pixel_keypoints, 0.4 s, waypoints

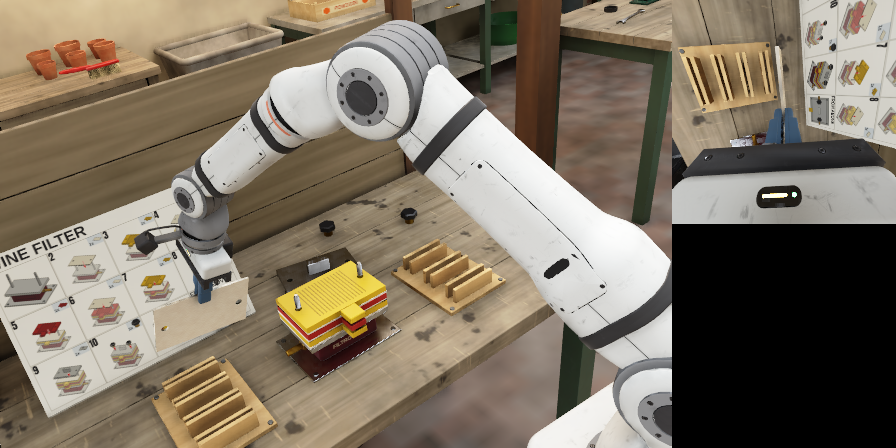R -223 116 997, -15 75 65, -54 -61 58, 3. Base. Camera 771, -14 -85 -52

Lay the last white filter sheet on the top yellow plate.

R436535482412584505408569496 B500500500
